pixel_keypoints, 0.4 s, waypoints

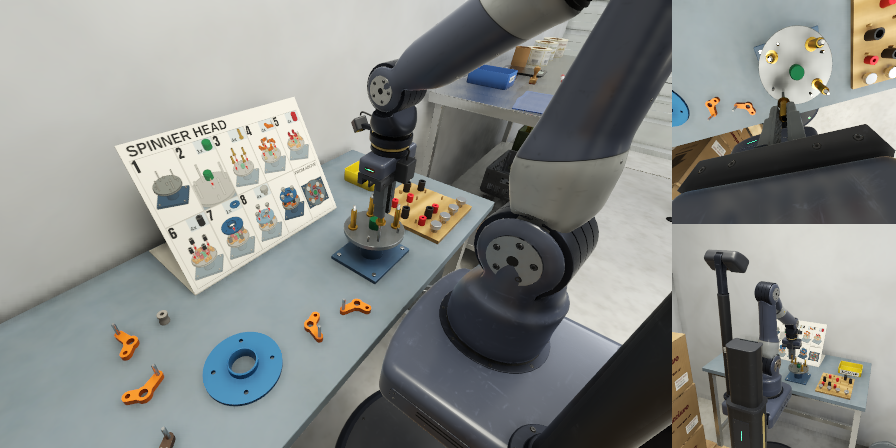R 88 -29 636, -1 78 62, 63 -48 61, 11. Base. Camera 1314, 3 -80 -60

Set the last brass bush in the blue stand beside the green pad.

R552392503542481508548474498 B500499500
